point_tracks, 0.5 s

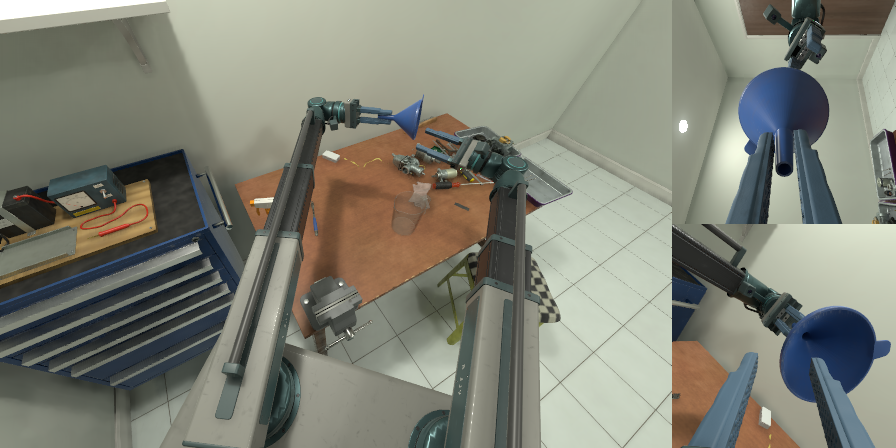R 261 -247 776, -82 -46 34, 50 -86 3, 45. L 162 -333 828, 94 21 -28, 5 71 70, 17. Camera 1608, 0 -63 -78
0: (464.2, 154.3, 0.735)
1: (418.5, 148.3, 0.775)
2: (429.4, 129.4, 0.777)
10: (350.2, 112.7, 0.862)
11: (386.2, 122.1, 0.841)
12: (387.3, 110.4, 0.815)

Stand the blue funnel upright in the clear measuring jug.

0: (451.7, 149.6, 0.747)
1: (407.4, 143.4, 0.786)
2: (418.4, 125.0, 0.788)
10: (350.8, 112.4, 0.859)
11: (387.2, 119.9, 0.834)
12: (387.9, 110.5, 0.814)
